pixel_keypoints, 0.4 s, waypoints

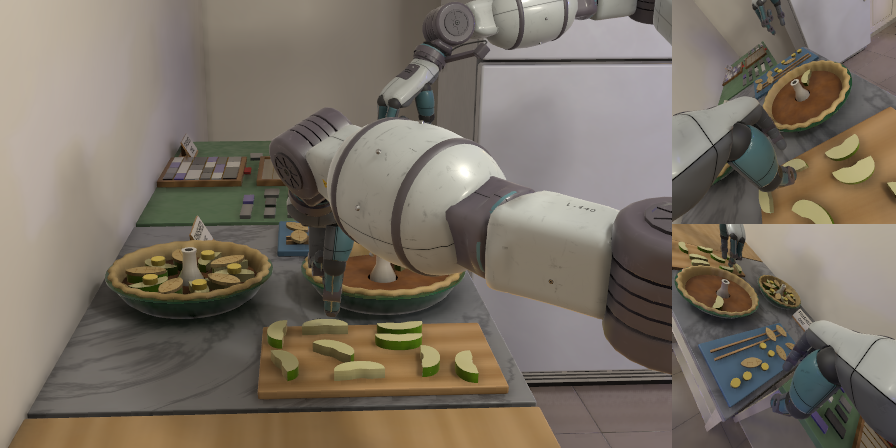R 130 -141 1653, 1 95 30, -84 17 -52, 27, tips 21 25 153, 22 91 155, 9 55 93. L -7 93 1176, 1 95 31, 7 31 -95, 19, tips 21 -30 154, 22 -85 155, 9 -54 93. Camera 513, 0 -95 -30

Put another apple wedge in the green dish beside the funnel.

R568294500576386499558389501t500500500i500500500m500500500 L490483498492620495490602499t500500500i500500500m500500500
